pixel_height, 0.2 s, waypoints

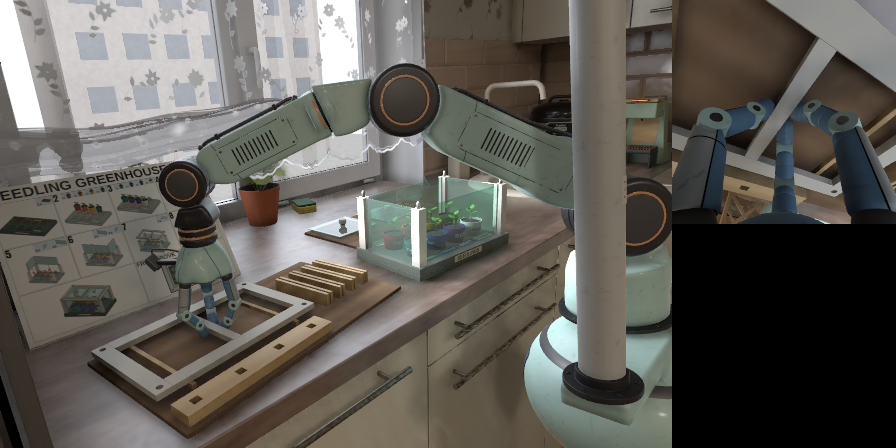R -237 371 700, 1 100 0, 63 0 77, 15, tips 0 -19 147, 11 8 146, -12 8 146. Base. Camera 397, -2 28 96, 100 7 0

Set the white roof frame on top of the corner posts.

R211314043500500500485t500516492i499490497m503489496 B500500500
